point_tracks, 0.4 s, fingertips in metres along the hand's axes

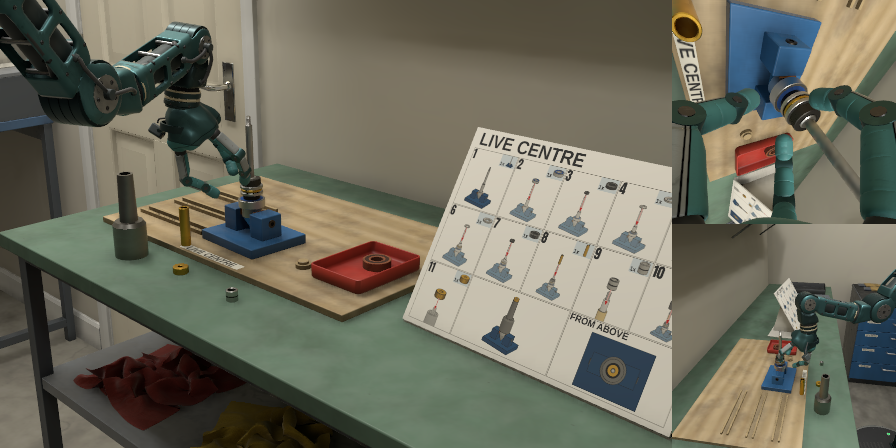R -186 -79 1539, 48 73 49, 77 -61 17, 51, tips 0 -33 152, 29 17 152, -29 17 153. Camera 552, -1 -95 -32
0: (189.2, 123.1, 1.480)
1: (211.6, 190.1, 1.533)
2: (243.9, 165.3, 1.545)
3 thumb: (0.000, -0.033, 0.152)
4 index: (0.029, 0.017, 0.152)
5 middle: (-0.029, 0.017, 0.153)

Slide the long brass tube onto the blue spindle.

0: (169.9, 111.0, 1.518)
1: (175.7, 181.4, 1.558)
2: (213.4, 170.0, 1.549)
3 thumb: (0.000, -0.034, 0.152)
